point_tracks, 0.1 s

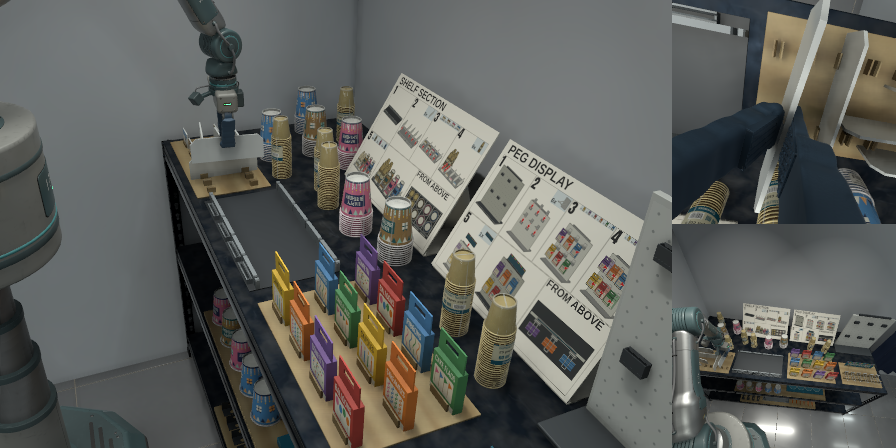R -269 -196 1566, -2 87 50, -29 -48 83, 3. Base. Camera 746, 2 -86 -51
0: (223.1, 96.8, 1.506)
1: (226.9, 145.5, 1.556)
2: (225.6, 142.0, 1.575)
base: (0.000, 0.000, 0.000)

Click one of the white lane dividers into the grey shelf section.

0: (223.0, 108.3, 1.477)
1: (227.1, 157.1, 1.530)
2: (225.3, 153.8, 1.546)
